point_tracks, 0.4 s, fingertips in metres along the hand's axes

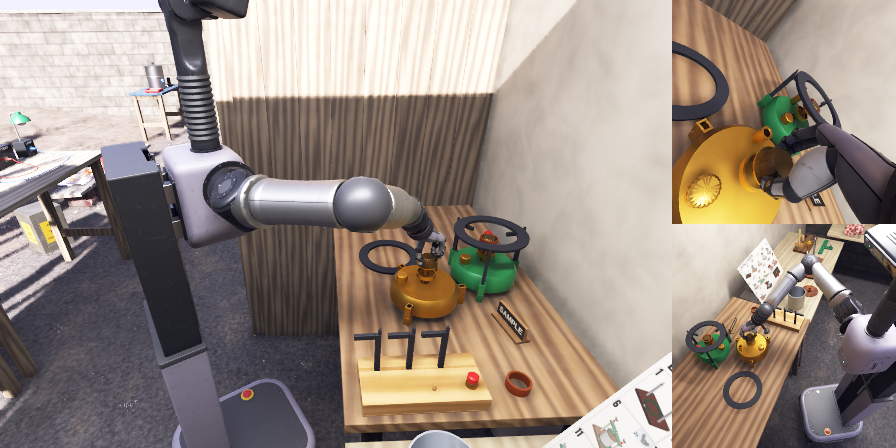R 244 94 980, 1 88 48, 85 -26 45, 35, tips 13 16 104, 20 63 105, 5 63 105, -8 34 54. Base. Camera 697, -1 -88 -48
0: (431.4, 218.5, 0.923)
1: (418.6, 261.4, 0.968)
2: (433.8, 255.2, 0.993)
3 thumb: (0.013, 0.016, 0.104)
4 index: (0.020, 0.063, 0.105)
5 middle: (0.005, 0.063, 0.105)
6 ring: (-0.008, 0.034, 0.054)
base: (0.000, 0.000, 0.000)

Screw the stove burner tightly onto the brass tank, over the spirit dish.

0: (431.6, 218.6, 0.922)
1: (419.0, 258.4, 0.980)
2: (433.7, 258.6, 0.979)
3 thumb: (0.014, 0.032, 0.101)
4 index: (0.019, 0.054, 0.104)
5 middle: (0.005, 0.054, 0.103)
6 ring: (-0.008, 0.034, 0.051)
